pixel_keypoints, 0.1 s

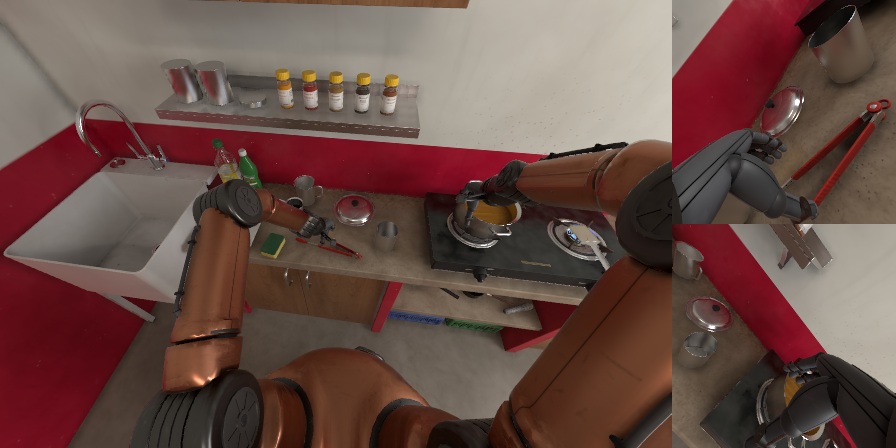R 346 -39 663, 0 63 78, 14 -77 62, 81, tips 13 -10 103, 18 89 104, 3 90 105, -11 90 102. L -34 47 945, 0 63 78, -41 71 -58, 66, tips 12 0 104, 18 -79 105, 3 -79 105, -10 -80 102. Camera 1616, 0 -63 -78

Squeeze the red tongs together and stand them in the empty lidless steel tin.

R646425499 L490491516486531520495510511t500500500i500500500m500500500r500500500
